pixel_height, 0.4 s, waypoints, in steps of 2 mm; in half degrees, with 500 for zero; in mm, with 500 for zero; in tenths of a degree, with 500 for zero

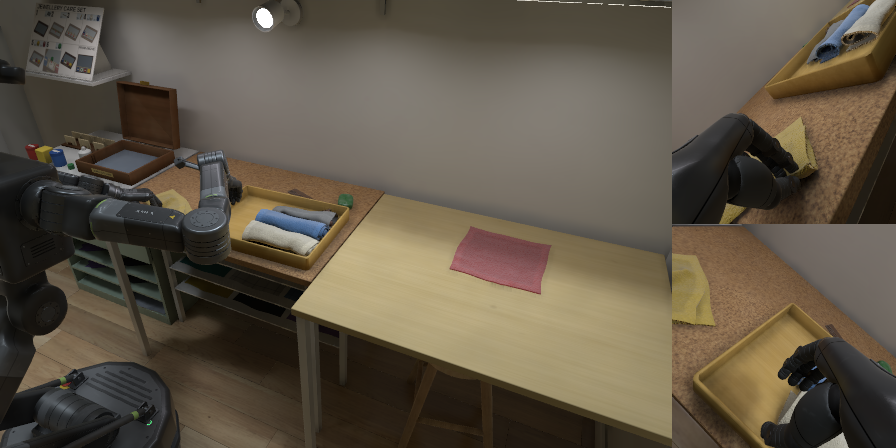R -356 711 1223, -16 99 2, 15 0 99, 50, tips 15 14 125, 21 79 125, 4 80 125, -12 80 122, -27 82 109. L -623 828 1353, 35 93 13, -82 37 -43, 1, tips 17 -37 125, 22 -52 126, 4 -53 126, -12 -47 122, -28 -49 109. Base. Camera 1602, 0 54 84, 100 1 0

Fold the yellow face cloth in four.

R220205445500500500499t500500500i500500500m500500500r500500500l500500500 L156215387500502497513t499508499i499488500m500486499r499481501l499482501
